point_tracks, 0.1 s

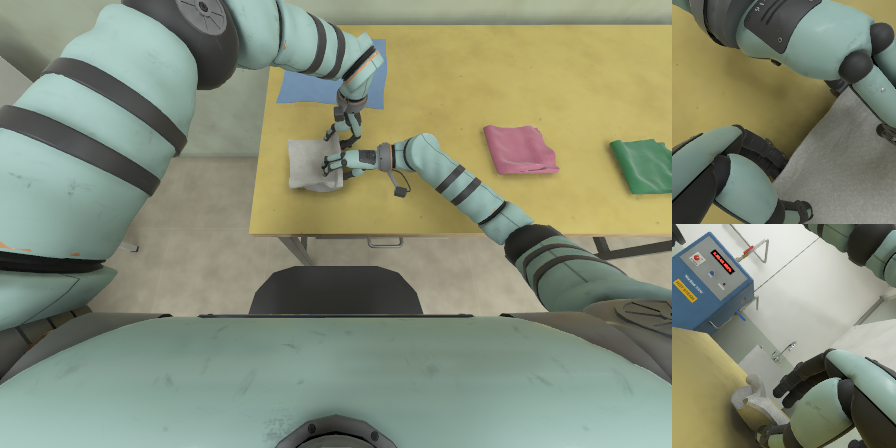R -7 -123 559, -67 24 71, -75 -21 -63, 29, tips 13 19 105, 18 60 105, 3 60 105. L -6 -216 590, -67 23 71, -74 -22 -63, 29, tips 13 -19 105, 18 -60 106, 3 -60 105. Base. Head 0 63. Camera 1324, 0 -32 -95
0: (369.7, 151.2, 0.474)
1: (339.4, 176.9, 0.574)
2: (324.6, 170.0, 0.543)
3: (0.013, 0.019, 0.105)
4: (0.018, 0.060, 0.105)
5: (0.003, 0.060, 0.105)
10: (368.2, 114.4, 0.505)
11: (325.7, 136.3, 0.574)
12: (339.6, 144.6, 0.605)
13: (0.013, -0.019, 0.105)
14: (0.018, -0.060, 0.106)
15: (0.003, -0.060, 0.105)
base: (0.000, 0.000, 0.000)
head: (-0.001, 1.100)

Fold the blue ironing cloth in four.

0: (372.0, 150.8, 0.473)
1: (341.2, 176.6, 0.573)
2: (326.7, 169.7, 0.542)
3: (0.013, 0.018, 0.105)
4: (0.018, 0.060, 0.106)
10: (370.0, 114.1, 0.504)
11: (327.2, 136.0, 0.573)
12: (341.1, 144.4, 0.604)
13: (0.012, -0.018, 0.105)
14: (0.017, -0.061, 0.106)
15: (0.004, -0.060, 0.105)
head: (-0.002, 1.099)
